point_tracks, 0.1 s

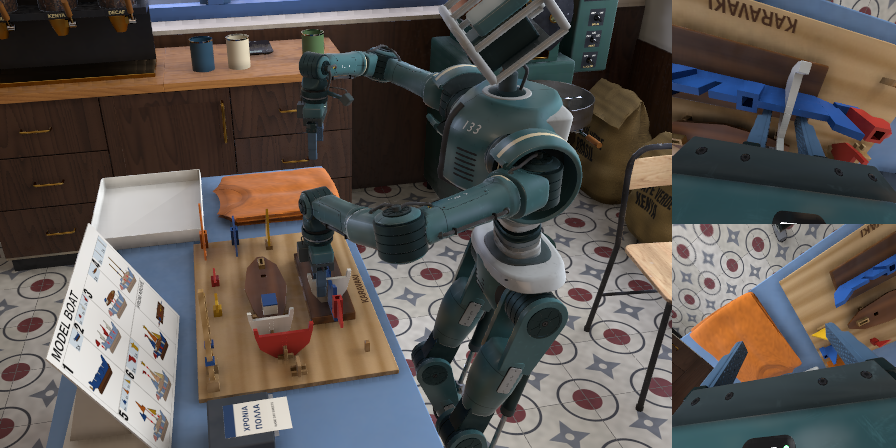R -51 -203 1739, 1 87 49, -11 49 -86, 110. L -36 138 1498, 1 87 50, 20 48 -85, 32. Base. Camera 1809, -1 -87 -50
0: (314.2, 99.6, 1.680)
1: (318.4, 134.7, 1.795)
2: (311.7, 154.5, 1.683)
10: (317.2, 238.7, 1.438)
11: (320.9, 291.6, 1.475)
12: (316.6, 278.4, 1.520)
base: (0.000, 0.000, 0.000)

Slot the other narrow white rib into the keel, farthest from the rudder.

0: (314.2, 99.6, 1.680)
1: (318.4, 134.7, 1.795)
2: (311.6, 154.4, 1.683)
10: (316.8, 238.4, 1.437)
11: (320.6, 291.4, 1.475)
12: (316.3, 278.2, 1.519)
